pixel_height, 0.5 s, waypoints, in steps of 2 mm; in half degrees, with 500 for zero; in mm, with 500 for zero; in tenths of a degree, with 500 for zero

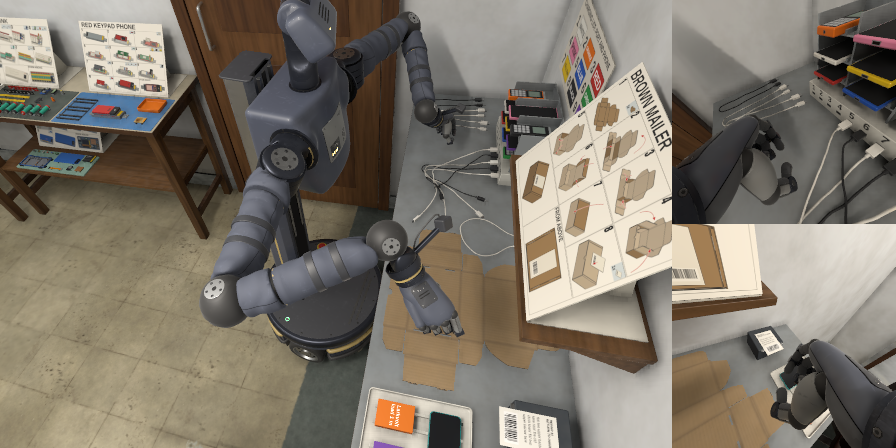R 169 756 371, 31 94 14, 41 0 -91, 13, tips 17 28 106, 17 67 108, 6 43 74, -10 40 66, -22 39 60. L 356 957 1154, 38 91 -14, -35 0 -94, 10, tips 18 -29 107, 18 -65 108, 7 -44 74, -10 -40 66, -22 -39 59. Base. Camera 1804, -5 77 63, 100 6 0

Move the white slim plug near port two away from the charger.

R445315524500500500501t500499500i500501499m500500500r500500500l500500500 L476119414503494509501t500500500i500500500m499500499r500500500l501500499 B500500500
